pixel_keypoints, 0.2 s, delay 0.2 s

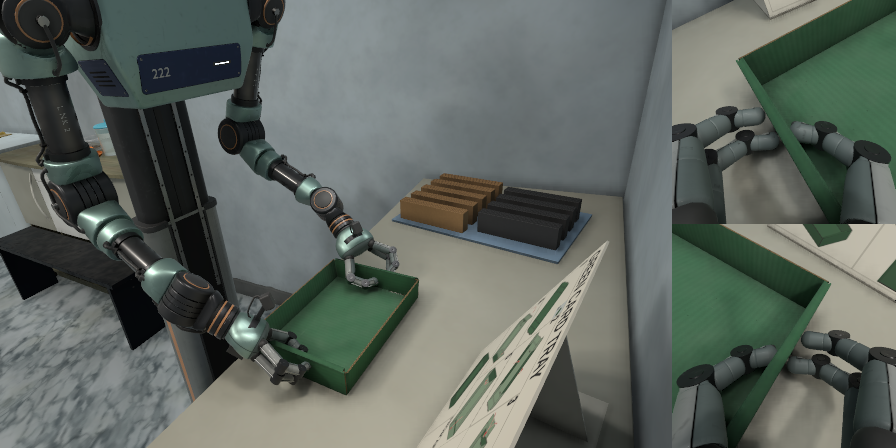R -49 244 724, 86 51 8, -4 21 -98, 14, tips 0 -14 128, 12 23 132, -12 10 127. L 102 130 933, 53 75 -39, -85 46 -25, 14, tips 0 13 127, 12 -24 131, -12 -12 128. Base. Camera 547, -9 -90 -43

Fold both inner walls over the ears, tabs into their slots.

R408667486469709490469719508t500505497i500485495m500498500 L521520504542588507550581501t500497498i500515496m500501500 B500500500
